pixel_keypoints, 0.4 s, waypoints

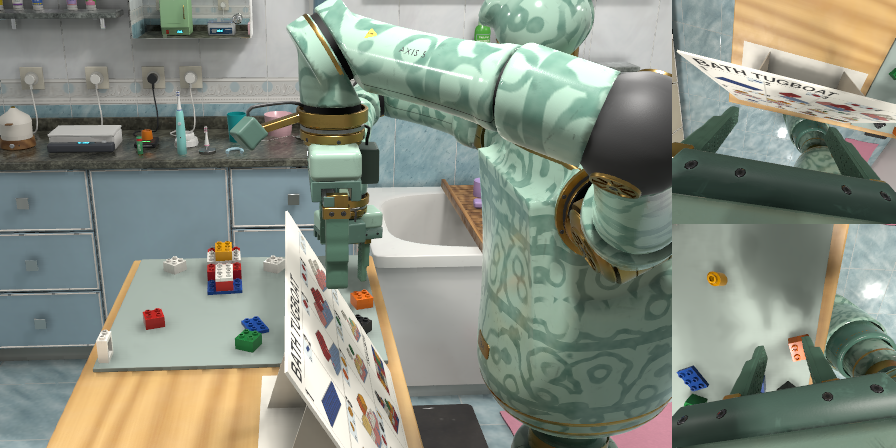R 19 91 1354, -2 94 35, 95 -10 31, 46. L -3 29 792, 0 94 35, -7 -34 94, 110. Base. Camera 619, 0 -94 -35

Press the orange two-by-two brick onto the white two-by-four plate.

R526489491507588490542581491 L496372500 B500500500
